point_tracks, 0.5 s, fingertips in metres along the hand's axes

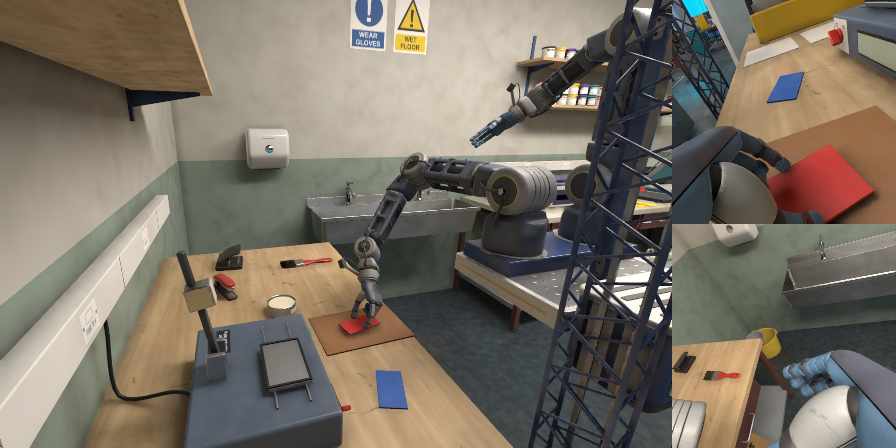R 507 -312 1170, -80 55 -23, -17 17 97, 81, tips 13 -10 103, 18 89 104, 3 90 105, -11 90 102. L 69 277 969, -42 91 -2, -55 -24 80, 28, tips 13 -12 104, 12 -68 105, 5 -38 53, -8 -36 47. Camera 565, 1 -96 -28
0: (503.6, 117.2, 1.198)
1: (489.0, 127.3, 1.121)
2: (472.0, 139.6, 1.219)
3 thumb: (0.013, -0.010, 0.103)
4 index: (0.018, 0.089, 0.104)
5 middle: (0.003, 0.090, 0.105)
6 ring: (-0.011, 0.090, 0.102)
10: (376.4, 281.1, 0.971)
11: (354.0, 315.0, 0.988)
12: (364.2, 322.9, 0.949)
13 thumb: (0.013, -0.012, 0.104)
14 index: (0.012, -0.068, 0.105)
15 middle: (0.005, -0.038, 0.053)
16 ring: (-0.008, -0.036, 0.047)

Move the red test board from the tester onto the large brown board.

0: (503.6, 117.4, 1.198)
1: (489.0, 127.4, 1.121)
2: (472.0, 139.7, 1.219)
10: (376.3, 282.6, 0.972)
11: (355.5, 317.5, 0.984)
12: (362.5, 323.0, 0.957)
13 thumb: (0.013, -0.019, 0.104)
14 index: (0.013, -0.061, 0.105)
15 middle: (0.005, -0.037, 0.055)
16 ring: (-0.008, -0.035, 0.048)
